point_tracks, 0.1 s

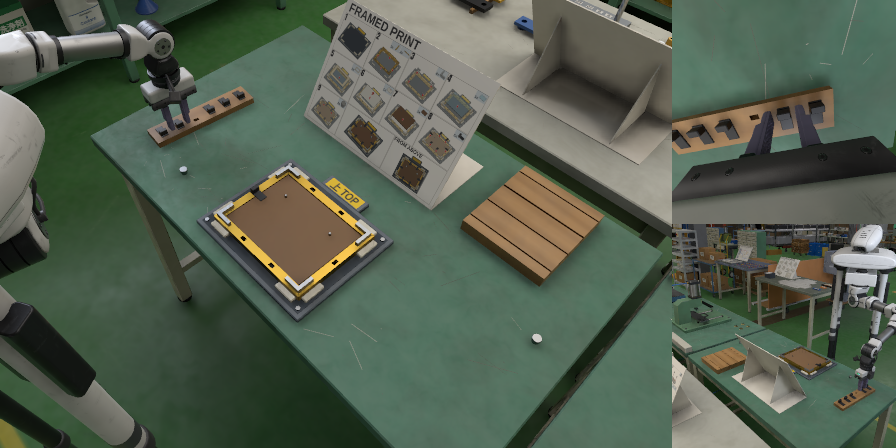R -382 -250 1311, 0 61 79, -78 49 -39, 31. Base. Camera 931, 1 -61 -80
0: (165.4, 79.2, 1.216)
1: (186.8, 115.6, 1.321)
2: (168.1, 124.4, 1.301)
base: (0.000, 0.000, 0.000)

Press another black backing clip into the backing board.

0: (165.7, 79.7, 1.217)
1: (181.4, 118.6, 1.316)
2: (174.1, 122.1, 1.308)
